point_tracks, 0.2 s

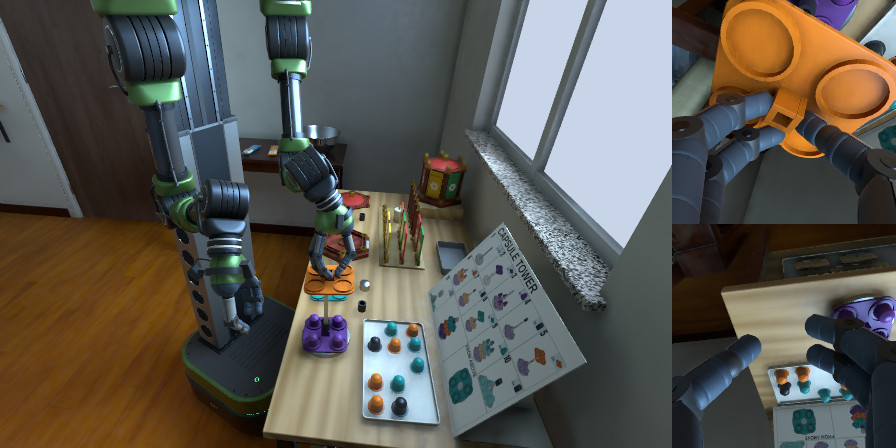R -174 184 684, 18 85 49, 13 -52 84, 31, tips 0 -25 145, 12 23 146, -12 23 146. L -12 107 779, -7 99 9, 94 3 33, 9, tips 0 16 144, 12 -16 147, -12 -6 146. Base. Camera 722, 3 -85 -53
0: (227.1, 268.2, 0.625)
1: (242.7, 325.7, 0.663)
2: (251.6, 306.7, 0.706)
3: (0.000, -0.025, 0.145)
4: (0.012, 0.023, 0.146)
5: (-0.012, 0.023, 0.146)
10: (333.4, 217.6, 0.769)
11: (336.0, 270.5, 0.784)
12: (323.6, 270.7, 0.774)
13: (0.000, 0.016, 0.144)
14: (0.012, -0.016, 0.147)
15: (-0.012, -0.006, 0.146)
base: (0.000, 0.000, 0.000)

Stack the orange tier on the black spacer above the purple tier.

0: (227.2, 268.2, 0.625)
1: (242.8, 325.7, 0.663)
2: (251.6, 306.6, 0.706)
10: (330.1, 221.2, 0.767)
11: (330.6, 274.3, 0.780)
12: (322.1, 274.4, 0.774)
13: (0.000, 0.010, 0.143)
14: (0.012, -0.006, 0.143)
15: (-0.012, -0.005, 0.146)
